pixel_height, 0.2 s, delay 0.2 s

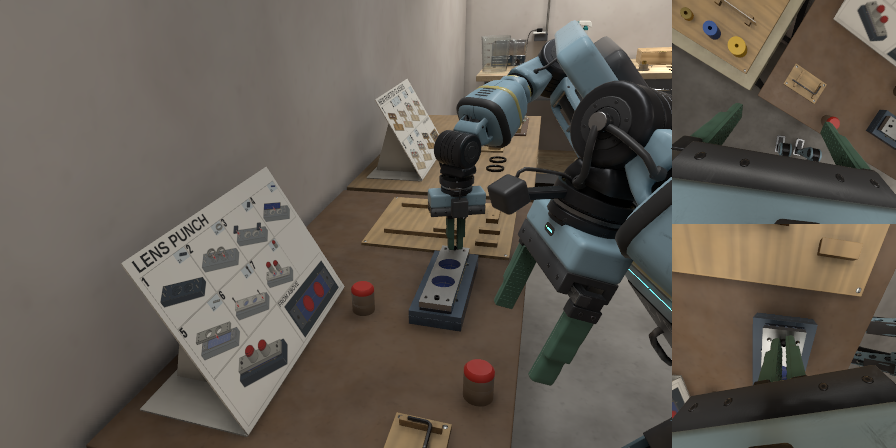R 223 499 997, 0 100 0, 100 0 -2, 7. L 164 311 421, -34 94 2, 3 -1 100, 110. Base. Camera 556, -3 40 92, 100 7 0

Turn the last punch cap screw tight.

R454241058500462500515 L523328245 B500500500
